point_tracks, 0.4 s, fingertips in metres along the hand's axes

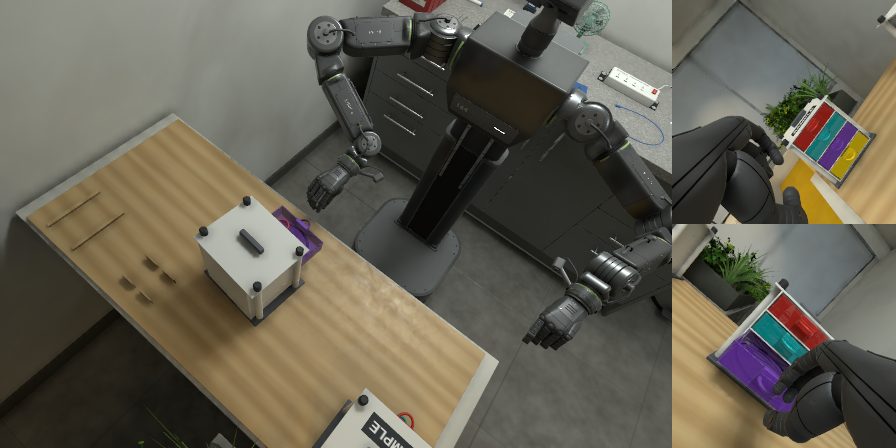R -40 -46 1074, -46 73 51, -52 25 -82, 16, tips 13 25 105, 18 54 105, 3 54 105, -10 54 102, -23 56 91. L 382 231 807, -45 75 49, 66 -9 74, 15, tips 14 -20 90, 14 -59 92, 6 -37 62, -8 -34 55, -18 -33 50. Base. Camera 1010, 14 -50 -85
0: (340.9, 170.0, 1.012)
1: (323.6, 204.4, 1.089)
2: (316.1, 207.4, 1.059)
3 thumb: (0.013, 0.025, 0.105)
4 index: (0.018, 0.054, 0.105)
5 middle: (0.003, 0.054, 0.105)
6 ring: (-0.010, 0.054, 0.102)
7 little: (-0.023, 0.056, 0.091)
10: (570.2, 299.1, 0.748)
11: (528.9, 335.8, 0.820)
12: (523.5, 341.2, 0.794)
13 thumb: (0.014, -0.020, 0.090)
14 index: (0.014, -0.059, 0.092)
15 middle: (0.006, -0.037, 0.062)
16 ring: (-0.008, -0.034, 0.055)
17 little: (-0.018, -0.033, 0.050)
base: (0.000, 0.000, 0.000)

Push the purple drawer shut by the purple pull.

0: (339.8, 172.8, 1.020)
1: (322.6, 206.7, 1.097)
2: (315.1, 209.8, 1.067)
5 middle: (0.003, 0.055, 0.105)
10: (570.4, 299.0, 0.748)
11: (529.0, 335.7, 0.820)
12: (523.6, 341.1, 0.794)
14 index: (0.014, -0.059, 0.091)
16 ring: (-0.008, -0.034, 0.056)
